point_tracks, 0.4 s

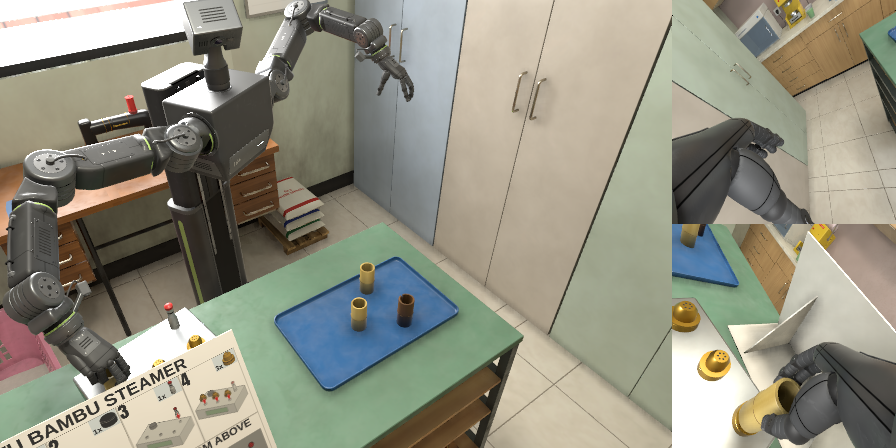R -415 282 905, 2 78 62, 89 27 -36, 29, tips 13 17 104, 20 58 105, 4 59 105, -8 36 47, -18 35 43. L 182 -406 1536, 2 79 62, -89 -27 36, 81, tips 13 10 103, 18 -89 104, 3 -90 105, -11 -90 102, -24 -88 86. Base. Camera 929, -2 -79 -62
0: (90.8, 332.7, 0.831)
1: (102.7, 369.3, 0.914)
2: (121.7, 379.3, 0.896)
3: (0.013, 0.017, 0.104)
4: (0.020, 0.058, 0.105)
5: (0.004, 0.059, 0.105)
6: (-0.008, 0.036, 0.047)
7: (-0.018, 0.035, 0.043)
10: (394.8, 56.5, 1.462)
11: (377.8, 91.7, 1.554)
12: (407.6, 97.1, 1.518)
13: (0.013, 0.010, 0.103)
14: (0.018, -0.089, 0.104)
15: (0.003, -0.090, 0.105)
16: (-0.011, -0.090, 0.102)
17: (-0.024, -0.088, 0.086)
base: (0.000, 0.000, 0.000)

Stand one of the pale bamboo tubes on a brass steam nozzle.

0: (92.1, 334.4, 0.834)
1: (106.6, 372.2, 0.915)
2: (119.8, 379.1, 0.902)
3: (0.016, 0.049, 0.093)
4: (0.018, 0.042, 0.100)
5: (0.004, 0.043, 0.098)
6: (-0.008, 0.035, 0.048)
10: (394.8, 56.4, 1.462)
11: (377.8, 91.6, 1.555)
12: (407.6, 97.0, 1.518)
